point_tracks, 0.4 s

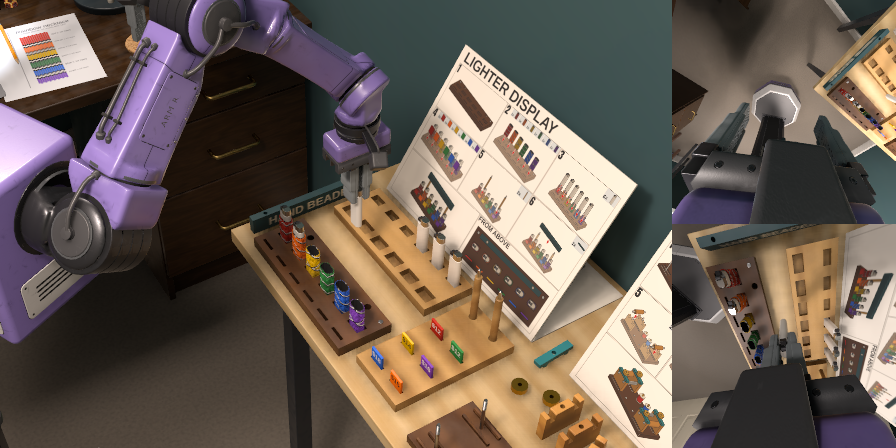R 33 -53 1601, 1 72 69, 86 -36 36, 12. L -275 -295 1615, 0 72 69, 86 35 -37, 94. Base. Camera 1225, 0 -72 -69
0: (356.0, 131.1, 1.518)
1: (347.0, 193.5, 1.595)
2: (363.9, 186.6, 1.607)
10: (154.7, -27.1, 1.532)
11: (192.5, 49.9, 1.594)
12: (136.1, 29.6, 1.636)
base: (0.000, 0.000, 0.000)

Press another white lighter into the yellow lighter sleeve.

0: (310.2, 157.3, 1.500)
1: (306.1, 218.0, 1.579)
2: (317.1, 213.5, 1.586)
10: (154.7, -27.1, 1.532)
11: (192.5, 49.9, 1.594)
12: (136.2, 29.7, 1.636)
